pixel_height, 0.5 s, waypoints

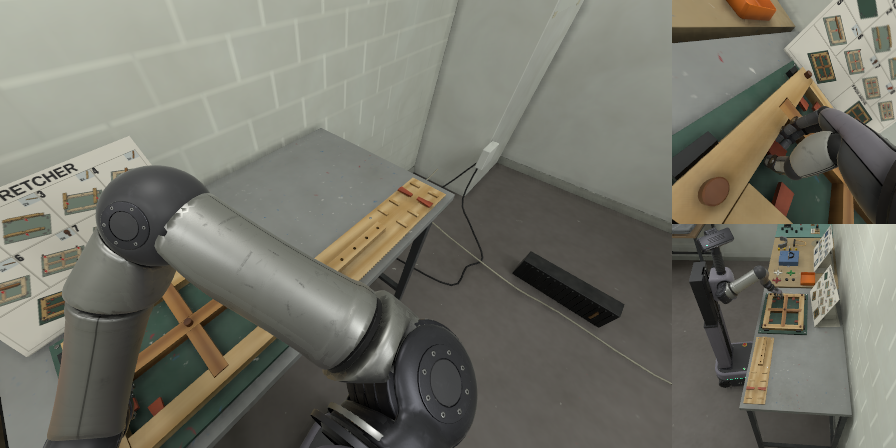R -372 568 69, -2 100 -3, -74 0 67, 16, tips 12 26 105, 19 53 106, 5 54 105, -9 35 47. Base. Head -56 48. Camera 589, 0 74 67, 100 0 0

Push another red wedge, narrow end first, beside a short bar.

R125409020500500500506t500496500i500504500m500504500r500500500 B500500500
